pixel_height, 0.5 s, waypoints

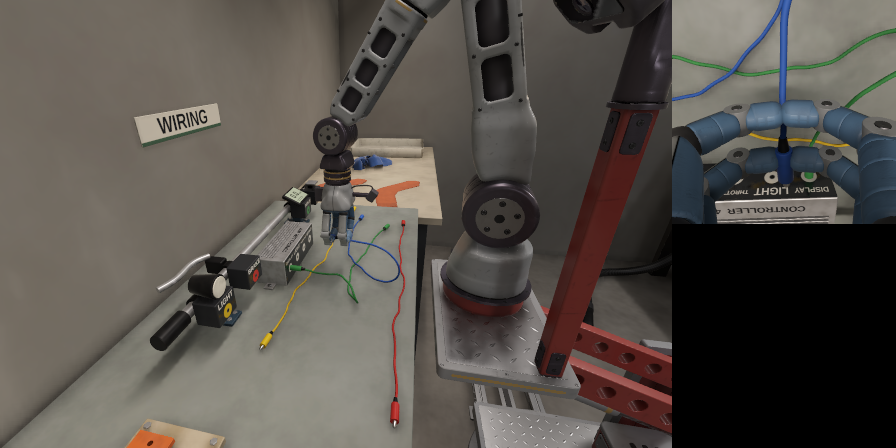R -4 369 689, 0 100 -1, -24 -1 -97, 0, tips 18 -7 130, 18 5 130, -18 10 128, -18 -11 128. Base. Camera 469, -1 42 91, 100 3 0

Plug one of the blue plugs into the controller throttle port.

R329248036501499500500t501522481i500468468m500469475r500531474 B500500500
